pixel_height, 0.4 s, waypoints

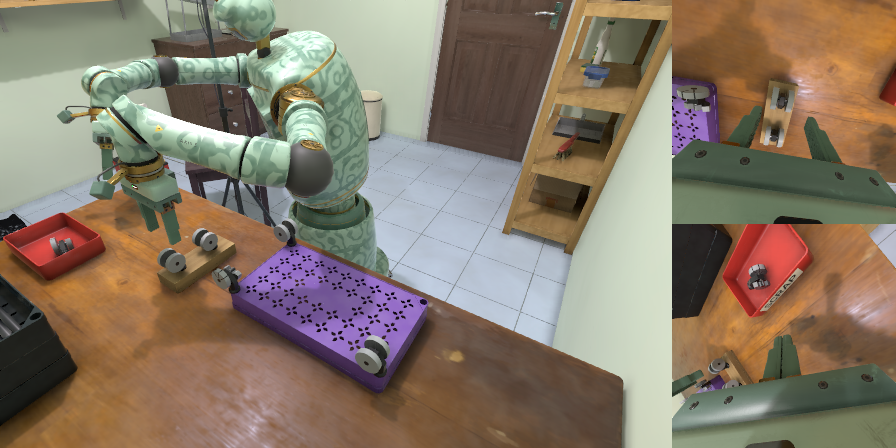R -555 420 809, -3 88 -48, -46 42 79, 0. L -333 420 579, -1 100 0, -82 -1 58, 60. Base. Camera 549, 0 57 82, 100 0 0

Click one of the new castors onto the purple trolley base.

R107174129500500500505 L175263046501498500500 B500500500
